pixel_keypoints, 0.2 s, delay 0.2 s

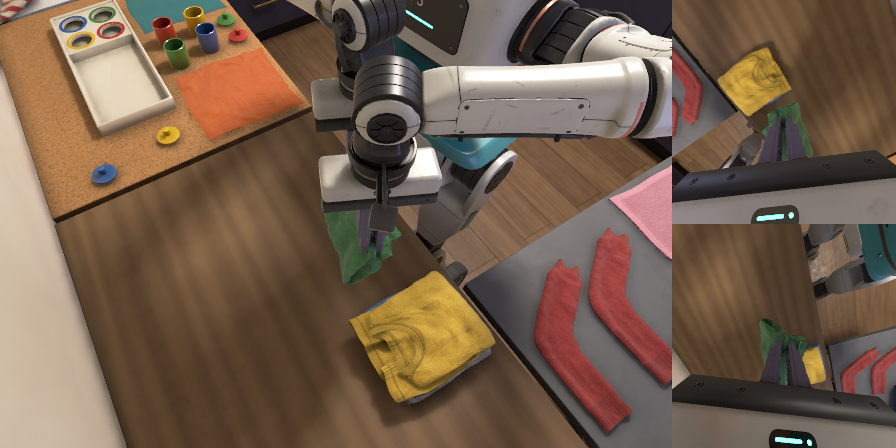R 37 -75 682, 1 56 83, 99 -9 5, 10. L 49 24 621, 1 52 86, -99 9 -5, 8. Base. Camera 808, -1 -51 -86

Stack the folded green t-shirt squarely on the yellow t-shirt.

R526337500515427500531424500 L540450500526526500541523500 B500500502
